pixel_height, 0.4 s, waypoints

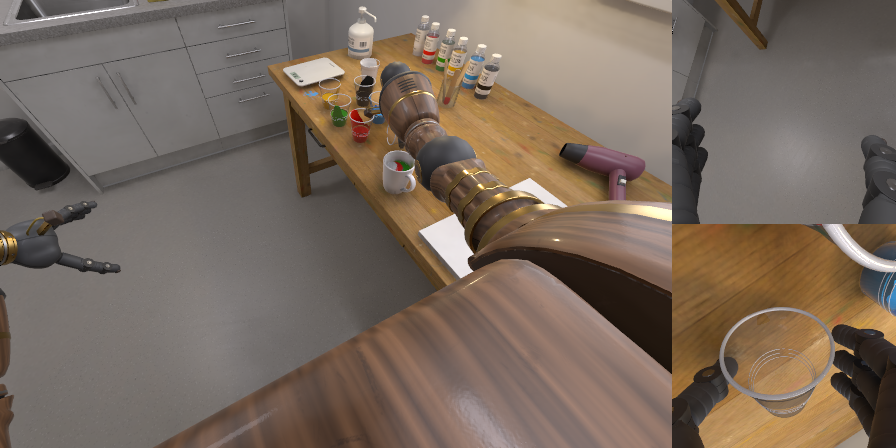R 204 570 811, 24 90 37, -8 -36 93, 79, tips 0 -48 145, 23 47 147, 0 48 147, -23 48 147. L -523 532 365, 28 73 62, 52 43 -74, 126, tips 0 76 145, 23 -74 147, 0 -74 147, -23 -74 147. Camera 610, 0 79 61, 100 0 0

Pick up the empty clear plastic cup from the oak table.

R398130040500500500490t500503500i500492500m500492500r500492500 L096238078
